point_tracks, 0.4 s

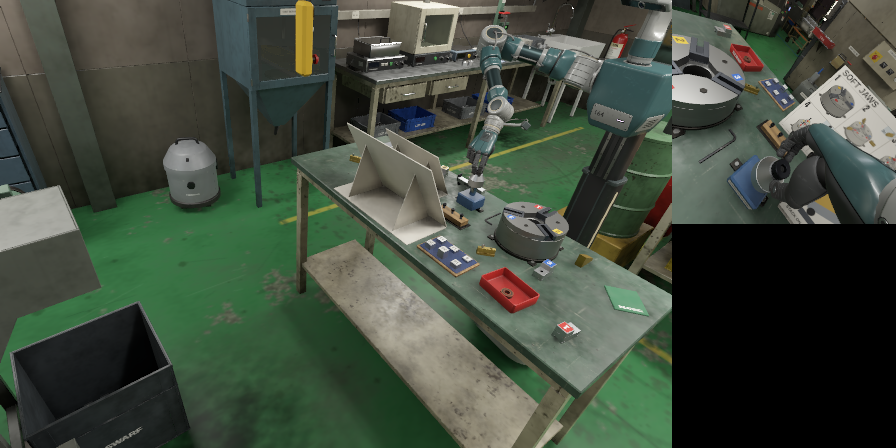R 525 -198 1459, -5 81 58, -61 44 -66, 33, tips 15 23 125, 24 71 125, 7 71 125, -10 41 66, -21 39 60. Base. Camera 1618, 6 -82 -58
0: (487.7, 138.1, 1.389)
1: (481.4, 166.3, 1.477)
2: (476.0, 171.4, 1.441)
3: (0.015, 0.023, 0.125)
4: (0.024, 0.071, 0.125)
5: (0.007, 0.071, 0.125)
6: (-0.010, 0.041, 0.066)
7: (-0.021, 0.039, 0.060)
base: (0.000, 0.000, 0.000)

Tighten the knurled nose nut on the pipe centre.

0: (487.1, 138.0, 1.390)
1: (480.6, 166.8, 1.474)
2: (476.2, 171.1, 1.444)
3: (0.015, 0.028, 0.125)
4: (0.024, 0.067, 0.125)
5: (0.007, 0.068, 0.126)
6: (-0.010, 0.040, 0.065)
7: (-0.022, 0.039, 0.059)
